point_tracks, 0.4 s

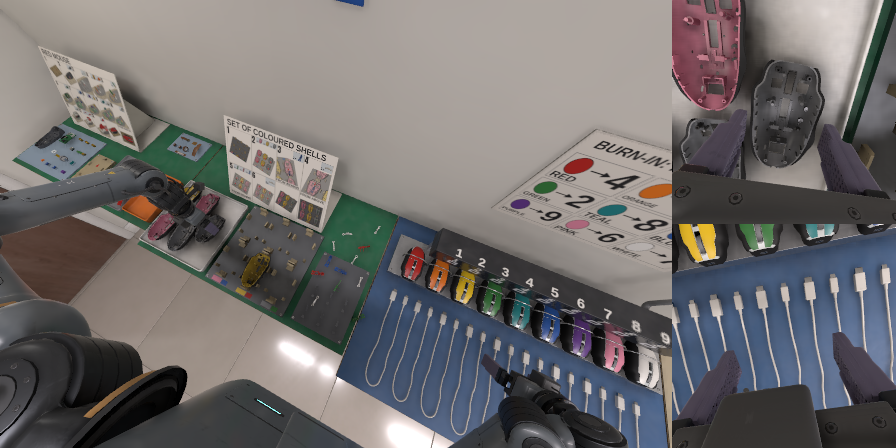R 423 362 547, 14 10 99, 91 38 -17, 94. L -470 6 810, 0 41 91, 87 46 -20, 71. Base. Head 25 66. Camera 794, 0 -41 -91
0: (546.8, 405.5, 0.429)
1: (484.2, 359.6, 0.557)
2: (532.6, 382.7, 0.538)
10: (184.6, 209.2, 0.700)
11: (214.5, 230.5, 0.801)
12: (195.6, 218.9, 0.819)
base: (0.000, 0.000, 0.000)
head: (0.436, 1.150)

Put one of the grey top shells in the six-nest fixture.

0: (546.8, 405.6, 0.429)
1: (484.2, 359.7, 0.557)
2: (532.6, 382.8, 0.538)
10: (186.3, 214.3, 0.716)
11: (215.2, 234.7, 0.816)
12: (196.8, 223.1, 0.835)
head: (0.434, 1.151)
